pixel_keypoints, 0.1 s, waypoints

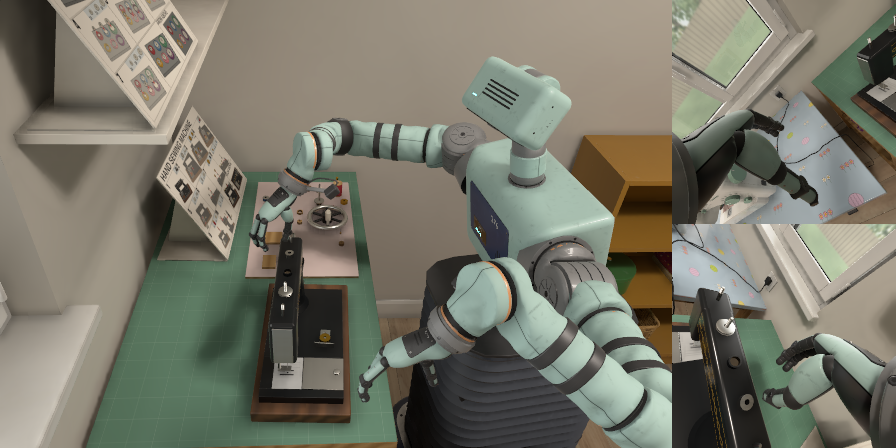R -126 35 1112, -3 81 59, -84 30 -46, 36, tips 13 15 104, 20 64 106, 6 64 105. L 88 224 752, -3 80 59, 98 -9 16, 81, tips 13 10 103, 18 -89 104, 3 -90 105. Base. Camera 966, 3 -81 -59

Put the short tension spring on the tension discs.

R431433563446495560421509559t500500500i500500500m500500500 L571649500596731500527745500 B500500500
